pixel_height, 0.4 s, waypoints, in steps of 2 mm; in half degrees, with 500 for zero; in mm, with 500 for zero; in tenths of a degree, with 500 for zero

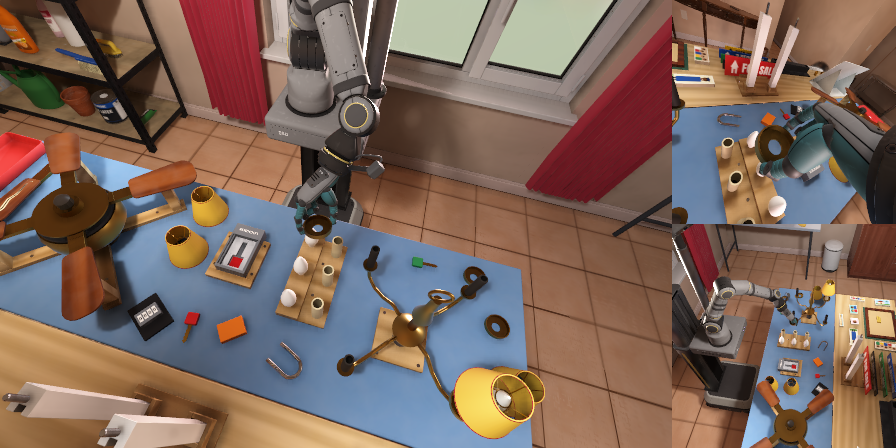R -6 512 336, 13 94 -31, -92 0 -39, 35, tips 13 7 105, 13 71 106, 5 38 52. Base. Camera 1511, 5 83 55, 100 -6 0

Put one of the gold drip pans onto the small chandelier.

R377238488496495498485t501514499i501486499m500500500 B500500500
